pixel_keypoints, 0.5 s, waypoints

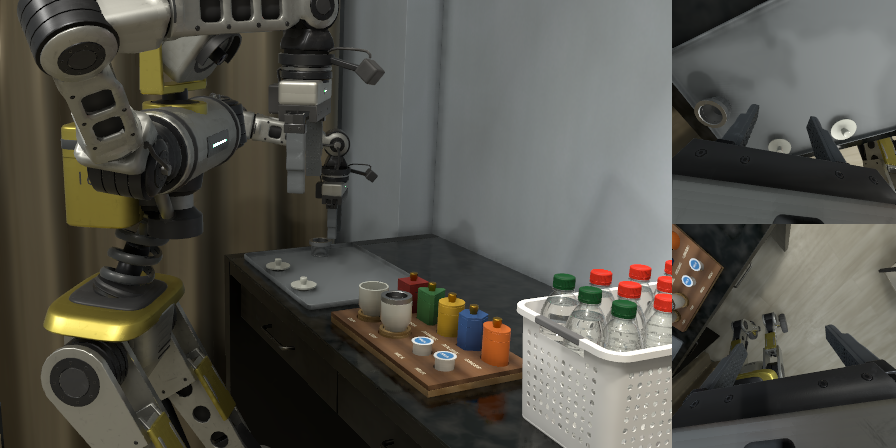R -39 -63 1025, -2 97 24, -15 23 -96, 110. L -4 14 1918, -2 97 24, -14 23 -96, 68. Base. Camera 576, 2 -97 -24

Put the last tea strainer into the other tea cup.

R470283500 L484434568481509569486497566 B500500500
